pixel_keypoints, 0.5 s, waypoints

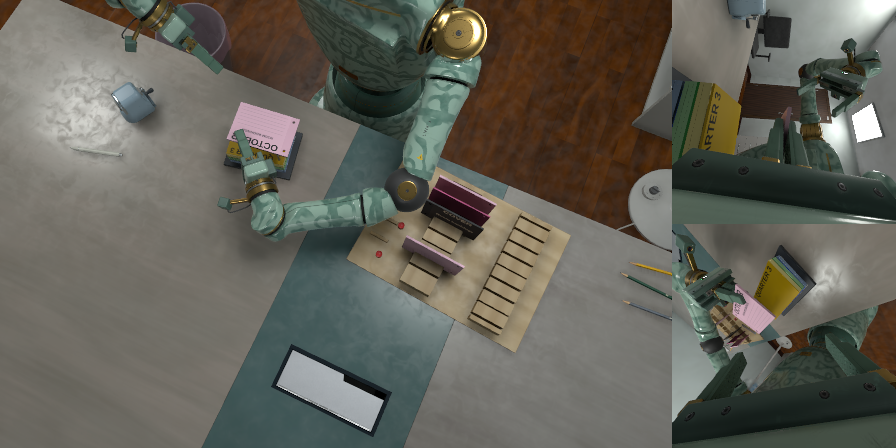R -275 -354 1147, 59 46 66, -44 -50 74, 110. L -213 -194 1189, -38 -89 25, 12 -31 -94, 4. Base. Camera 1991, -2 -26 -96

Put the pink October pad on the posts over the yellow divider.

R327194500381266500365241500 L416438524397367523397371517 B500500500
